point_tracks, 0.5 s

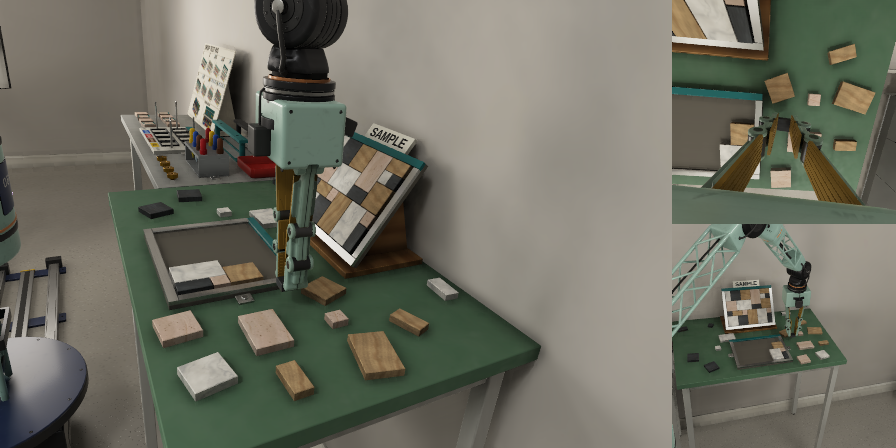R -64 63 667, -7 92 37, 42 37 -83, 24. Base. Camera 384, 8 -92 -38
0: (294.1, 187.4, 0.622)
1: (285.7, 260.1, 0.685)
2: (296.0, 273.8, 0.648)
base: (0.000, 0.000, 0.000)

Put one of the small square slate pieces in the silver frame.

0: (276.2, 175.4, 0.682)
1: (269.0, 243.2, 0.744)
2: (277.9, 253.7, 0.713)
